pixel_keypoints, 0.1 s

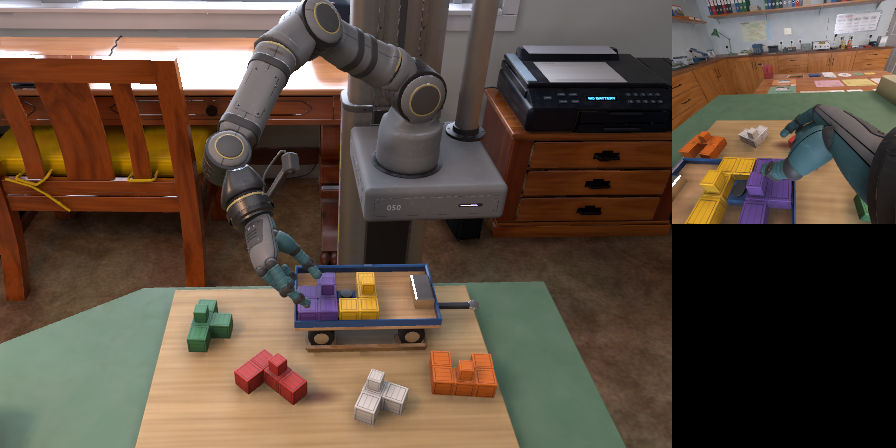R -37 84 805, 71 65 26, -23 57 -79, 29, tips 13 10 105, 13 68 106, 5 36 61. Camera 1519, 2 -81 -58

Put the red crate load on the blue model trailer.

R394526504467606478451637484t500501500i499500500m500500501
